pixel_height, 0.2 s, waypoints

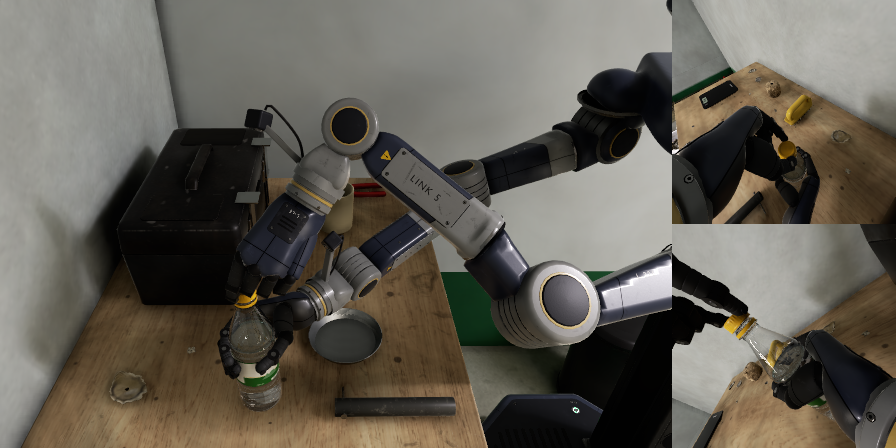R -120 552 467, -19 10 -98, -98 -1 19, 25, tips 15 25 122, 21 70 124, 4 61 123, -12 67 120, -27 80 108. L -117 439 497, -39 91 16, 36 0 93, 15, tips 15 -26 124, 15 -67 126, 7 -44 63, -10 -42 57, -22 -41 52. Camera 663, 0 57 82, 100 0 0

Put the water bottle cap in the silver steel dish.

R245362112500500499485t505533489i499480496m500497499r500494498l500498500 L243283224499472500486t501485496i502517495m500499500r499499500l500500500
